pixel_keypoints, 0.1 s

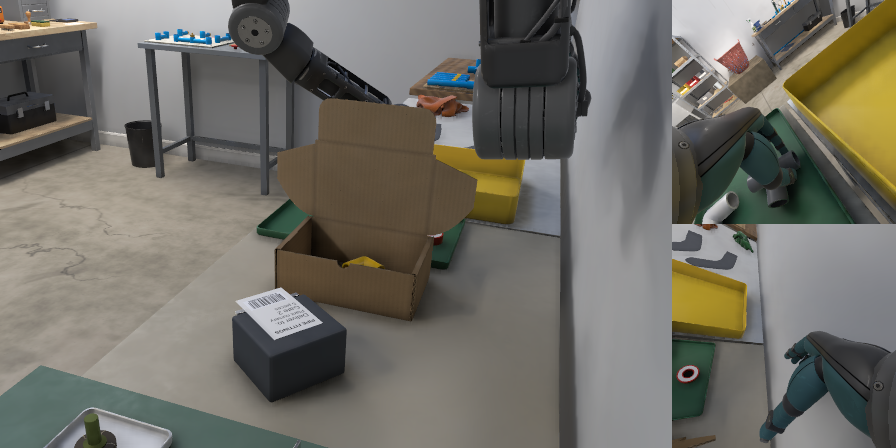R 332 -177 989, -15 93 34, 77 -10 63, 96, tips 15 -12 123, 21 106 124, 4 106 125, -13 107 122. L 33 -52 1369, -5 91 42, 90 22 -37, 13, tips 15 -25 124, 16 -62 126, 7 -44 70, -10 -40 61. Base. Camera 1330, 4 -91 -40

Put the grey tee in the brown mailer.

L517385498518462500510460496t501483496i502516494m500500498r500500498
